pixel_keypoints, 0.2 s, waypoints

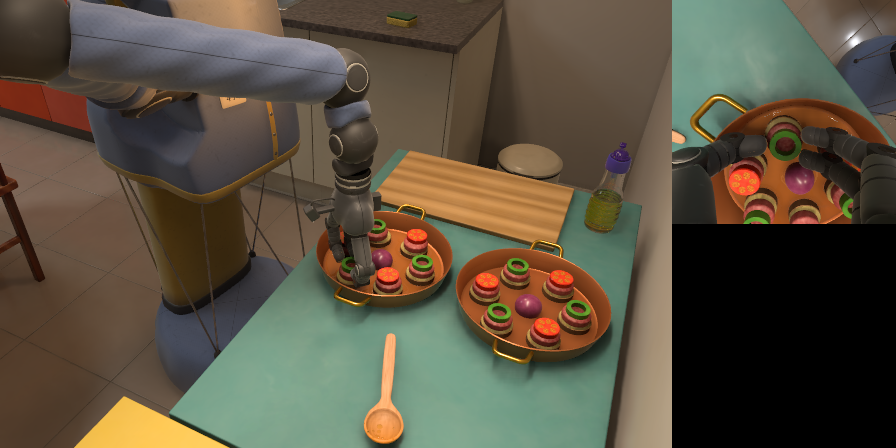R 28 79 1075, 0 81 59, -29 -56 77, 37, tips 0 -31 158, 15 29 160, -15 29 160. Base. Camera 729, 0 -81 -59

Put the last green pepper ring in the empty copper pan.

R515483500519579498510548502t500501500i500500500m500500500 B500500500
